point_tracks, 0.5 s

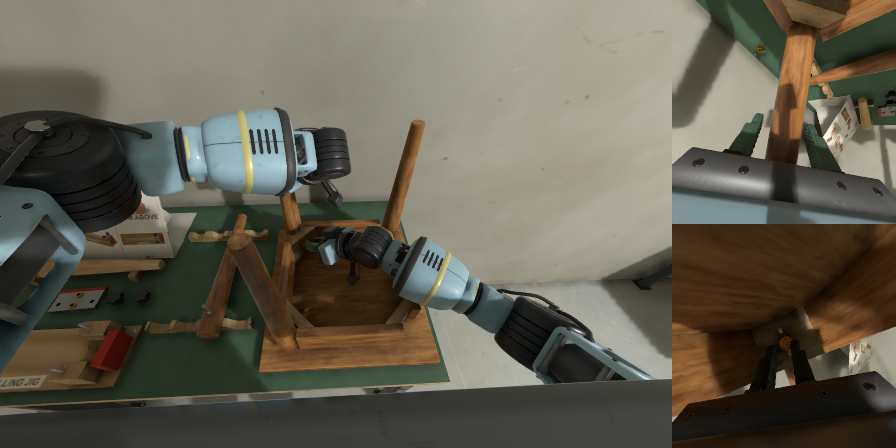R -63 55 665, -68 2 73, -66 42 -62, 20. L -126 -98 573, -55 8 83, -67 55 -49, 57. Base. Camera 613, 0 -66 -75
0: (342.7, 244.4, 0.577)
1: (317.6, 239.3, 0.678)
2: (307.2, 246.1, 0.652)
10: (304.5, 168.7, 0.473)
11: (269.7, 189.8, 0.554)
12: (294.6, 174.9, 0.592)
base: (0.000, 0.000, 0.000)

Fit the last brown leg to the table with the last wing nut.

0: (346.9, 244.9, 0.566)
1: (320.4, 239.4, 0.666)
2: (310.0, 246.4, 0.641)
10: (307.4, 166.3, 0.460)
11: (270.0, 189.1, 0.539)
12: (297.9, 172.6, 0.581)
